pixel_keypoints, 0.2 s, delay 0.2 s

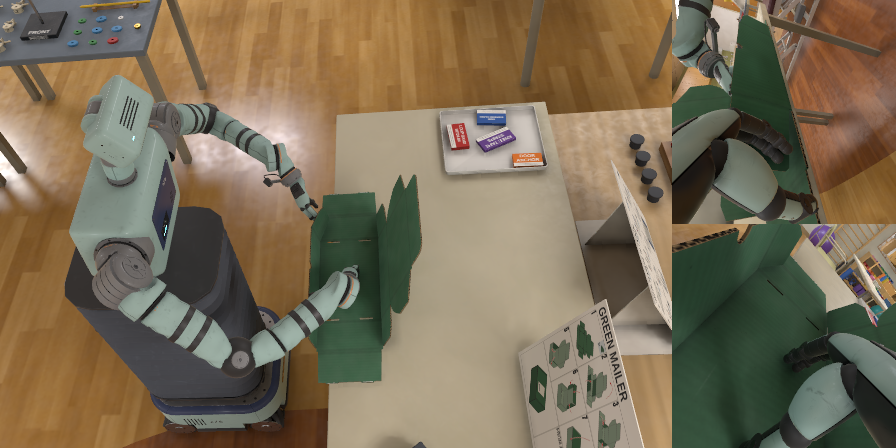R 39 178 1739, 12 57 81, 19 -82 54, 81, tips 13 -7 103, 18 89 104, 3 90 105. L -55 -35 1893, 60 46 66, -23 -68 69, 43, tips 12 -11 105, 18 -67 105, 4 -67 105. Base. Camera 1519, -11 -59 -80

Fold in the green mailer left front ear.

R510565507510624505517577506t501502500m499505501 L458450499482472497486491500t501501500i500499500m500500500 B500500500
